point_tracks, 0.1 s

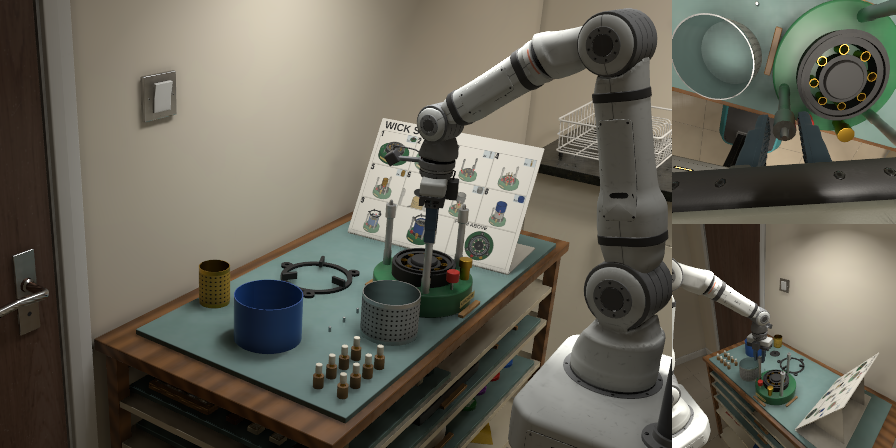R 185 18 1689, -5 93 36, 20 -35 92, 28. Base. Camera 815, 5 -93 -36
0: (434.8, 173.7, 1.645)
1: (428.2, 236.5, 1.667)
2: (430.7, 227.7, 1.711)
base: (0.000, 0.000, 0.000)

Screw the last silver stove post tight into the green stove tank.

0: (434.8, 173.8, 1.645)
1: (434.0, 236.7, 1.668)
2: (424.9, 227.6, 1.711)
